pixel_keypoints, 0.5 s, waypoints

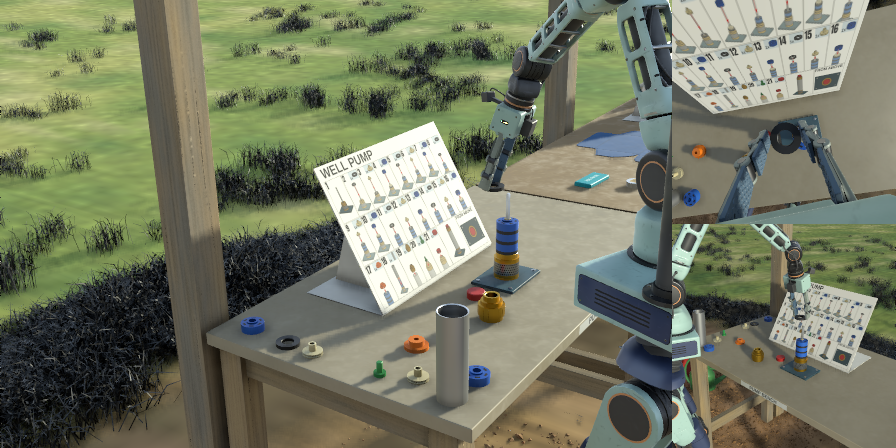R 359 -108 1937, -22 84 49, 55 -31 77, 50. Base. Camera 1656, -4 -94 -35

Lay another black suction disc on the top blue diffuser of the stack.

R686359508664433510675423506 B500500500
